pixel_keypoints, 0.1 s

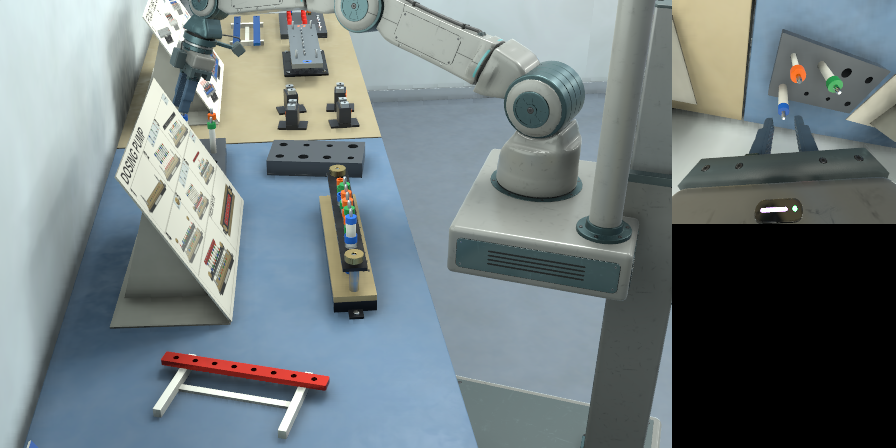R -328 -254 1970, -32 90 31, 46 43 -78, 30. Base. Camera 844, -1 -88 -48

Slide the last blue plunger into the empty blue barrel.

R361248503 B500500500
